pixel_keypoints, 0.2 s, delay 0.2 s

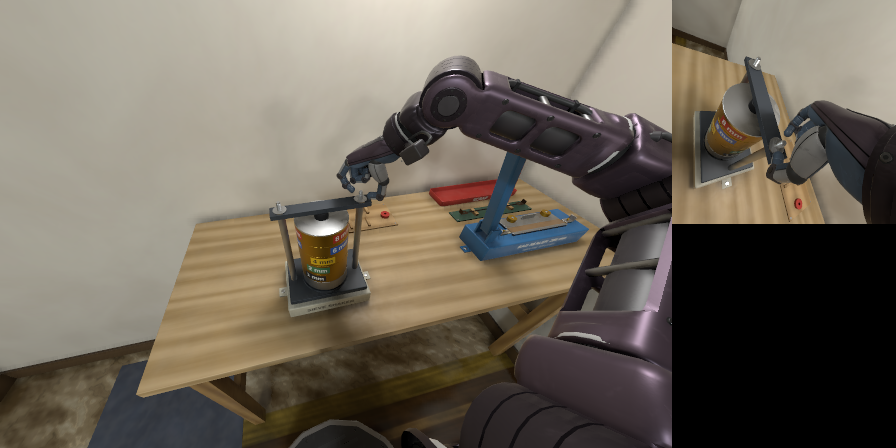R 46 -53 415, -1 74 67, -85 -36 39, 16, tips 15 19 91, 14 58 92, 5 37 53, -9 36 47, -18 35 43. Base. Head -20 42. Camera 501, 0 -74 -67

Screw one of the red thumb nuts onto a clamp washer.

R532318424533435441517428438t499501500i500501499m500499509r500499506l501498506 B500500500
